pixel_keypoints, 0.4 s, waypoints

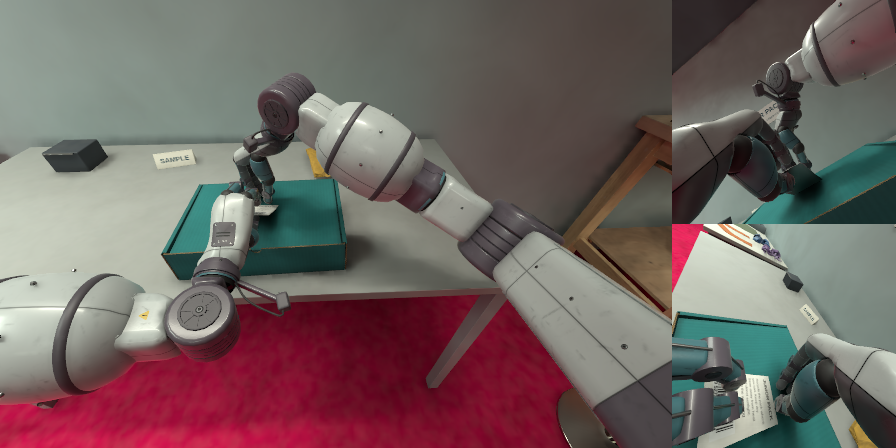R -181 -72 650, 4 76 64, -81 -35 47, 10, tips 21 43 153, 30 73 155, 6 74 154. L -174 -28 545, -7 -21 98, 5 98 21, 15, tips 22 -39 153, 30 -75 154, 6 -75 155. Base. Head -5 42. Camera 491, 0 -74 -67

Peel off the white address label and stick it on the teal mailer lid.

R412381485428454490422450483t501507498i500492497m500497499 L400496505418498505416468507t500500500i500500500m500500500 B500500500 E499499
